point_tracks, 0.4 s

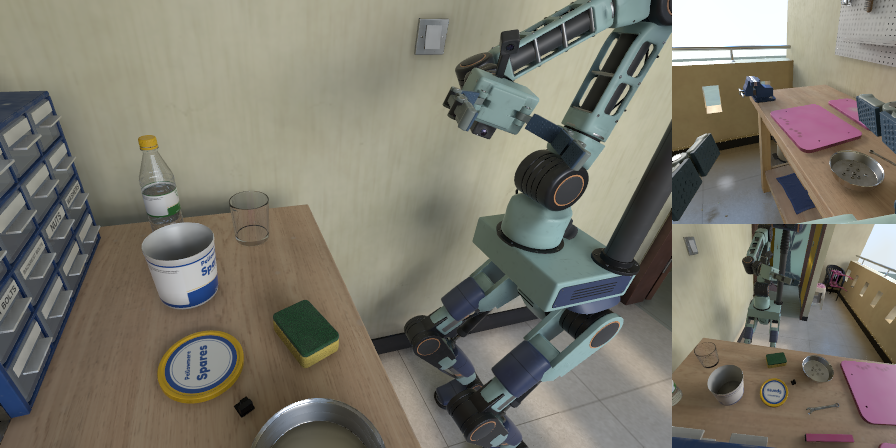R 227 -98 450, -10 58 -81, -95 -30 -10, 138. Camera 1343, 4 -85 -53
0: (499.5, 107.3, 0.547)
1: (583.0, 162.2, 0.458)
2: (464.9, 119.2, 0.442)

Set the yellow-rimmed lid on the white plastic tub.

0: (485.2, 113.3, 0.547)
1: (565.9, 169.3, 0.458)
2: (447.1, 126.6, 0.442)
